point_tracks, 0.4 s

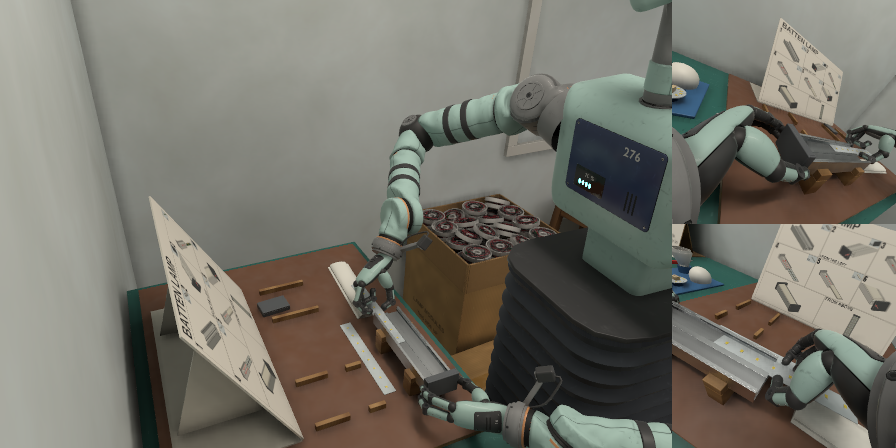R 80 175 1032, 18 98 6, -91 19 -36, 10, tips 15 22 91, 15 54 92, 6 37 56. L 175 266 861, -37 -23 90, 93 -17 33, 54, tips 13 -6 105, 17 -73 105, 4 -73 105. Base. Camera 1532, 0 -87 -49
0: (365.0, 252.4, 1.024)
1: (382.5, 310.4, 1.037)
2: (368.8, 314.2, 1.026)
3: (0.015, 0.022, 0.091)
4: (0.015, 0.054, 0.092)
5: (0.006, 0.037, 0.056)
10: (487.9, 428.0, 0.753)
11: (461.0, 379.6, 0.874)
12: (422.2, 391.8, 0.849)
13: (0.013, -0.006, 0.105)
14: (0.017, -0.073, 0.105)
15: (0.004, -0.073, 0.105)
base: (0.000, 0.000, 0.000)

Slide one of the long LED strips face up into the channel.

0: (365.0, 252.3, 1.024)
1: (384.5, 309.7, 1.039)
2: (366.7, 314.7, 1.024)
3: (0.014, 0.014, 0.091)
4: (0.014, 0.062, 0.092)
5: (0.005, 0.037, 0.059)
10: (487.9, 428.2, 0.753)
11: (457.0, 381.1, 0.871)
12: (426.3, 390.7, 0.852)
13: (0.015, -0.038, 0.099)
14: (0.016, -0.053, 0.103)
15: (0.004, -0.061, 0.102)
